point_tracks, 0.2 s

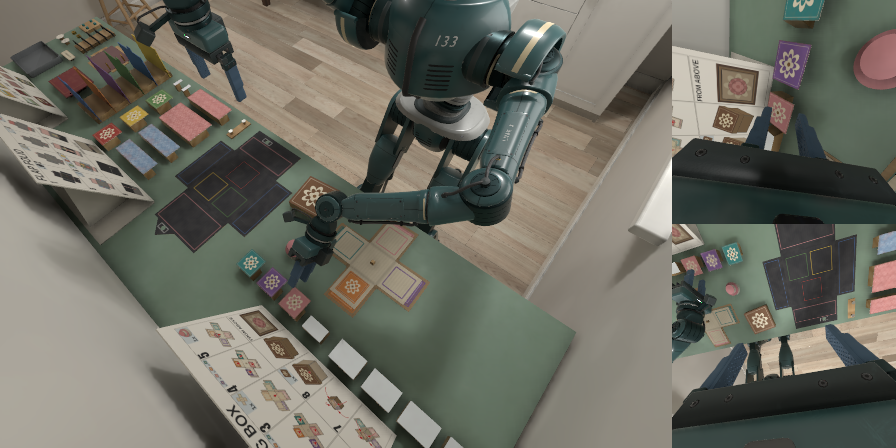R -233 -288 674, 8 49 87, -74 -55 38, 110. L -90 133 804, -40 82 41, 54 -15 83, 34. Base. Camera 1643, -8 -49 -87
0: (193.6, 20.7, 0.569)
1: (240.5, 94.0, 0.649)
2: (201.3, 69.0, 0.698)
10: (316.5, 238.0, 0.755)
11: (304.8, 274.7, 0.826)
12: (290.6, 281.1, 0.781)
base: (0.000, 0.000, 0.000)

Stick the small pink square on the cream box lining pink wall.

0: (193.5, 20.5, 0.570)
1: (240.4, 93.8, 0.649)
2: (201.3, 68.9, 0.698)
10: (316.6, 238.3, 0.757)
11: (304.7, 275.0, 0.828)
12: (290.7, 281.4, 0.783)
